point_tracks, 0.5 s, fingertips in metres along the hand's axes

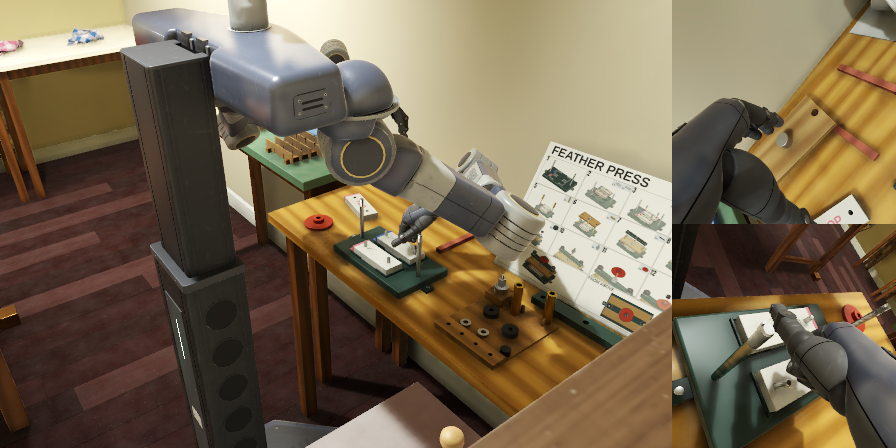R 192 57 1370, 3 86 51, -97 -10 24, 0, tips 65 96 80, 22 51 74, 4 51 78, -12 48 73, -29 46 64. L 117 -221 1488, 3 86 51, -97 15 -21, 96, tips 15 12 123, 21 -106 124, 4 -106 125, -13 -107 122, -28 -104 102. Base. Camera 807, -3 -86 -51
0: (419.6, 202.2, 1.309)
1: (421.8, 248.1, 1.367)
2: (413.2, 247.1, 1.372)
3 thumb: (0.065, 0.096, 0.080)
4 index: (0.022, 0.051, 0.074)
5 middle: (0.004, 0.051, 0.078)
6 ring: (-0.012, 0.048, 0.073)
7 little: (-0.029, 0.046, 0.064)
10: (381.7, 89.1, 1.427)
11: (359.2, 138.4, 1.476)
12: (402.9, 132.7, 1.500)
13 thumb: (0.015, 0.012, 0.123)
14 index: (0.021, -0.106, 0.124)
15 middle: (0.004, -0.106, 0.125)
16 ring: (-0.013, -0.107, 0.122)
17 little: (-0.028, -0.104, 0.102)
base: (0.000, 0.000, 0.000)

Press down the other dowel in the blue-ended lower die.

0: (424.0, 208.7, 1.307)
1: (426.0, 254.4, 1.366)
2: (417.4, 253.4, 1.370)
3 thumb: (0.064, 0.095, 0.080)
4 index: (0.022, 0.051, 0.075)
10: (381.8, 89.2, 1.427)
11: (359.2, 138.5, 1.476)
12: (402.9, 132.8, 1.500)
